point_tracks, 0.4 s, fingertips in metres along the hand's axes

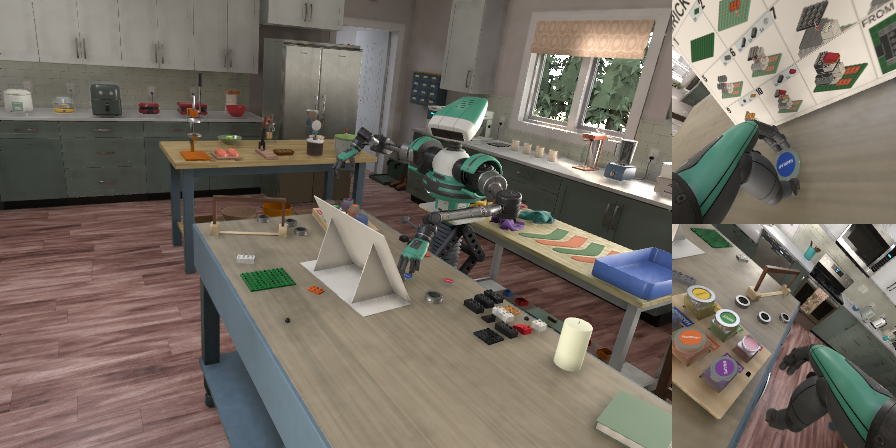R 42 -240 2341, -8 94 34, -89 9 -45, 60, tips 15 9 124, 24 84 126, 6 84 125, -10 40 66, -22 39 59. L 255 183 1726, -7 94 34, 64 -22 74, 43, tips 15 -18 124, 23 -76 125, 6 -77 125, -10 -41 58, -21 -41 52. Base. Camera 770, 8 -94 -34
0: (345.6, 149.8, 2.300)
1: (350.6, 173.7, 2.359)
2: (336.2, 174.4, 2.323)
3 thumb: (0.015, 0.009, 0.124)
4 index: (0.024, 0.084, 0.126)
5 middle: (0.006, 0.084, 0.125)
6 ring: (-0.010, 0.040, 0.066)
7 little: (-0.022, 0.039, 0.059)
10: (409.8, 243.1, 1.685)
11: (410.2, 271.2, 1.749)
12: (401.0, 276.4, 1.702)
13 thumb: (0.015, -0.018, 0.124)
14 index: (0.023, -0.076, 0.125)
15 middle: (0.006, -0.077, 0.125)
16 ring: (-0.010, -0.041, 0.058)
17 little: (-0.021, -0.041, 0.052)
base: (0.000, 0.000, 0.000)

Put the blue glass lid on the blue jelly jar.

0: (345.7, 149.8, 2.301)
1: (350.6, 173.7, 2.360)
2: (336.3, 174.4, 2.324)
4 index: (0.024, 0.085, 0.126)
5 middle: (0.007, 0.085, 0.125)
6 ring: (-0.010, 0.041, 0.065)
7 little: (-0.021, 0.039, 0.059)
10: (402.8, 222.4, 1.731)
11: (402.7, 251.0, 1.790)
12: (395.3, 254.4, 1.755)
13 thumb: (0.017, -0.043, 0.118)
14 index: (0.022, -0.065, 0.123)
15 middle: (0.006, -0.063, 0.121)
16 ring: (-0.010, -0.042, 0.056)
